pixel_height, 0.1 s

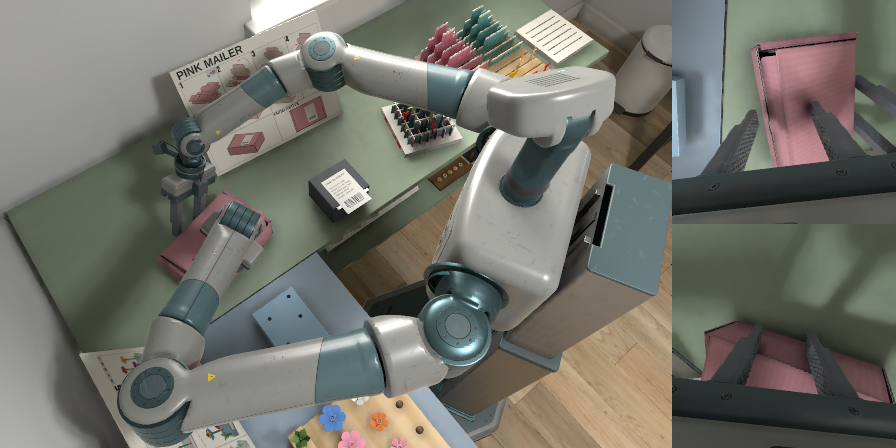R -340 1138 603, -19 91 -36, 53 40 74, 60. L -224 1079 494, -26 95 19, -78 -32 54, 71. Base. Camera 1185, 3 88 47, 100 -3 0

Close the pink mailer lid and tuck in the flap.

R186225047 L228259090494500491499 B500500500
